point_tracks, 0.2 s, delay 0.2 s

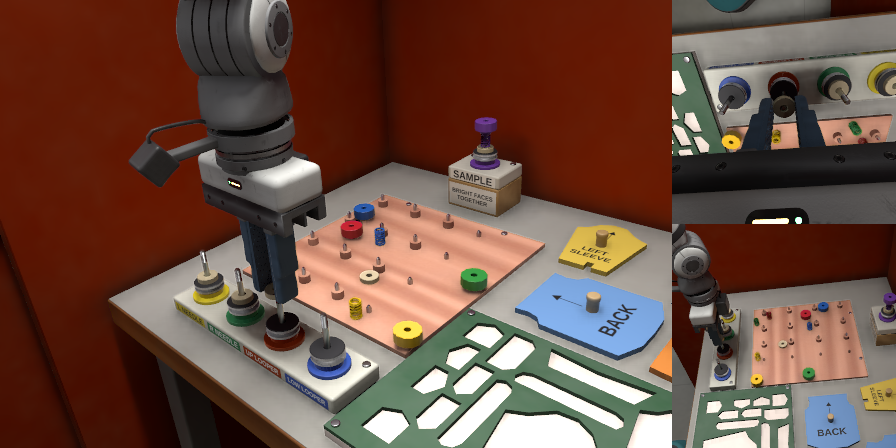R -56 53 555, 8 89 45, -70 -27 66, 21. Base. Camera 368, -9 -89 -45
0: (254.8, 158.0, 0.501)
1: (288.1, 288.2, 0.542)
2: (259.7, 273.5, 0.568)
base: (0.000, 0.000, 0.000)

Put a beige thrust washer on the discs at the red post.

0: (256.3, 169.1, 0.505)
1: (286.5, 295.7, 0.549)
2: (263.8, 283.6, 0.570)
base: (0.000, 0.000, 0.001)
